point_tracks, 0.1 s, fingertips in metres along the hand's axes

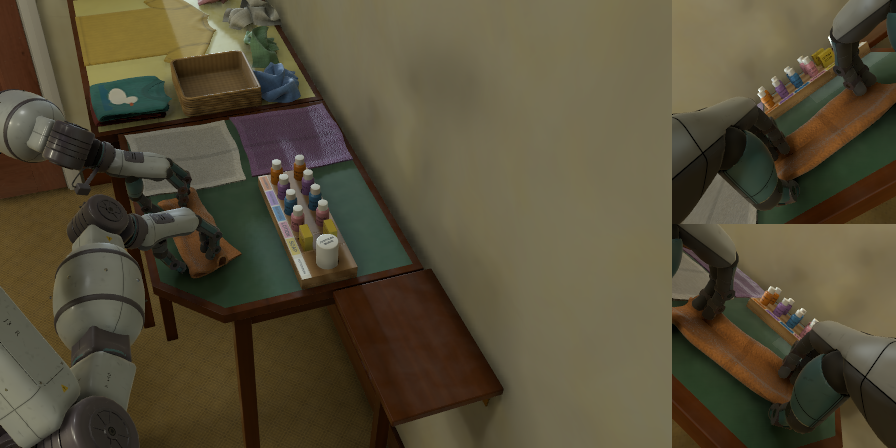R -294 67 1535, 21 63 74, 80 -55 23, 41, tips 22 28 153, 30 89 154, 6 89 154. L -372 -46 1654, 22 63 74, -93 37 -5, 41, tips 21 -26 153, 30 -89 155, 6 -88 154. Base. Camera 1134, 3 -73 -68
0: (169.2, 218.1, 1.446)
1: (178.8, 263.8, 1.528)
2: (204.0, 247.3, 1.542)
3 thumb: (0.022, 0.028, 0.153)
4 index: (0.030, 0.089, 0.154)
5 middle: (0.006, 0.089, 0.154)
10: (144.3, 164.7, 1.565)
11: (153.4, 207.4, 1.653)
12: (179.5, 197.0, 1.656)
13 thumb: (0.021, -0.026, 0.153)
14 index: (0.030, -0.089, 0.155)
15 middle: (0.006, -0.088, 0.154)
base: (0.000, 0.000, 0.000)

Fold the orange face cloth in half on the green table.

0: (173.1, 216.0, 1.445)
1: (178.0, 263.2, 1.524)
2: (203.9, 248.0, 1.541)
3 thumb: (0.021, 0.028, 0.153)
4 index: (0.030, 0.088, 0.154)
10: (146.8, 162.6, 1.566)
11: (151.6, 206.4, 1.650)
12: (178.1, 197.6, 1.656)
13 thumb: (0.021, -0.027, 0.153)
